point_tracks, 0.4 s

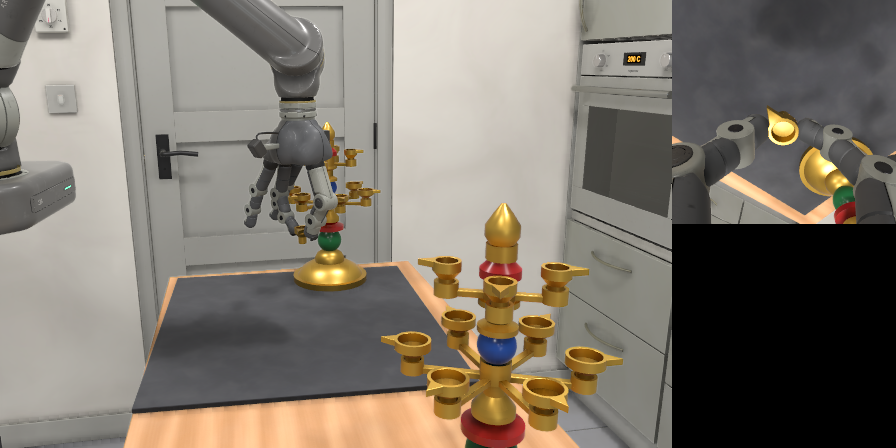R -57 0 1048, 2 97 25, -71 -16 68, 20, tips 0 -24 175, 30 100 174, 0 20 178, -30 104 172. Base. Camera 438, -2 -97 -25
0: (298.2, 151.7, 1.018)
1: (308.9, 225.1, 1.034)
2: (292.7, 221.2, 1.061)
3: (0.000, -0.024, 0.175)
4: (0.030, 0.100, 0.174)
5: (0.000, 0.020, 0.178)
6: (-0.030, 0.104, 0.172)
base: (0.000, 0.000, 0.000)

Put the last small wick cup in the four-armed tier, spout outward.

0: (288.5, 105.0, 1.061)
1: (296.2, 175.7, 1.082)
2: (286.1, 174.2, 1.099)
3: (0.000, -0.016, 0.173)
4: (0.030, 0.095, 0.176)
5: (0.000, 0.009, 0.174)
6: (-0.030, 0.103, 0.173)
